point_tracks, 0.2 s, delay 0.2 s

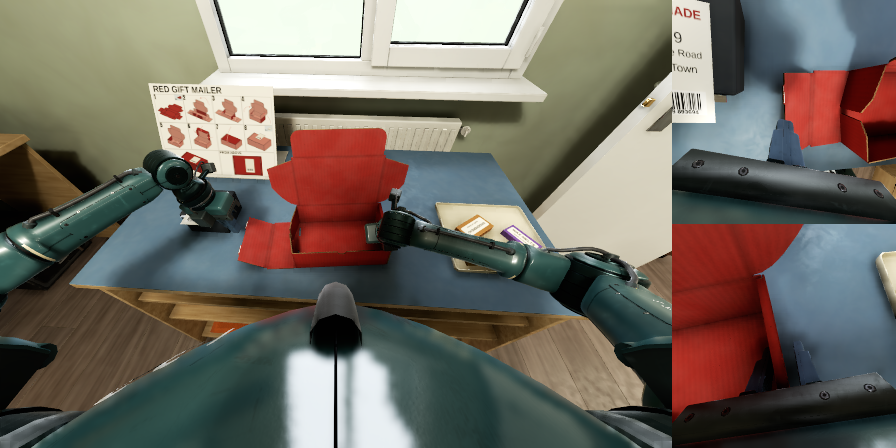R 136 29 637, 10 9 99, 99 -9 -9, 28. L -263 9 583, 21 52 83, 96 4 -27, 0. Base. Head 0 50. Camera 533, 0 -65 -76
0: (388.8, 230.6, 0.518)
1: (374.5, 233.9, 0.639)
2: (391.4, 232.4, 0.635)
10: (201.7, 198.4, 0.483)
11: (237.2, 226.7, 0.580)
12: (230.8, 226.3, 0.586)
base: (0.000, 0.000, 0.000)
head: (-0.001, 0.871)

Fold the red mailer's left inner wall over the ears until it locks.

0: (388.3, 232.8, 0.523)
1: (374.5, 234.9, 0.645)
2: (391.3, 233.5, 0.640)
10: (197.1, 208.0, 0.500)
11: (232.2, 230.7, 0.603)
12: (225.2, 231.8, 0.605)
head: (-0.003, 0.871)
